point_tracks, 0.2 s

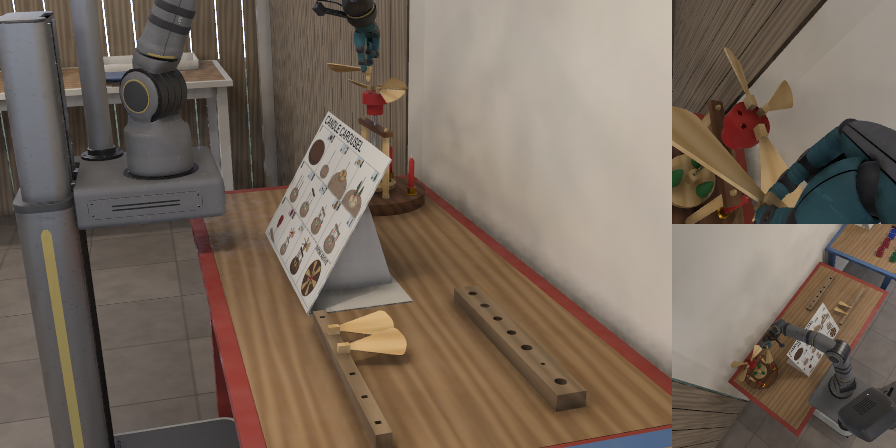R 66 -343 1684, -2 93 36, 50 -30 81, 0, tips 13 31 104, 13 49 105, 5 38 53. Base. Camera 594, -2 -94 -34
0: (367.3, 8.6, 1.642)
1: (363.1, 66.2, 1.676)
2: (367.4, 65.0, 1.692)
3: (0.013, 0.031, 0.104)
4: (0.013, 0.049, 0.105)
5: (0.005, 0.038, 0.053)
base: (0.000, 0.000, 0.000)

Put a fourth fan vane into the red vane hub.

0: (366.8, 11.8, 1.700)
1: (362.9, 67.3, 1.735)
2: (365.5, 65.9, 1.753)
3: (0.014, 0.037, 0.102)
4: (0.014, 0.042, 0.103)
5: (0.005, 0.038, 0.052)
